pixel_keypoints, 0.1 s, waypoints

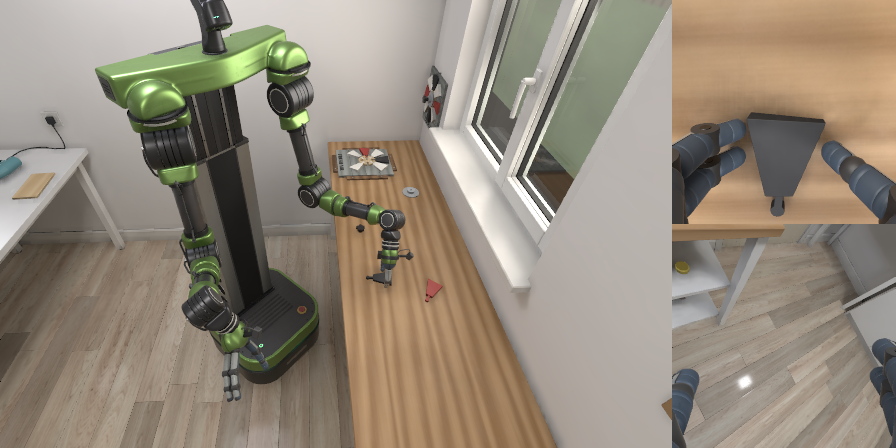R -222 398 948, 32 95 2, -33 13 -93, 126, tips 0 -75 146, 12 74 147, -12 74 147. L 188 196 1379, -1 72 69, -7 69 -72, 57, tips 0 37 145, 12 -37 147, -12 -37 147. Base. Camera 1092, 1 -74 -67

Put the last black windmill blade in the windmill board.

R399663499428707500397752500t500500500i500500500m500500500 L552547503549588506548567500t500495500i500505500m500505500 B499501500
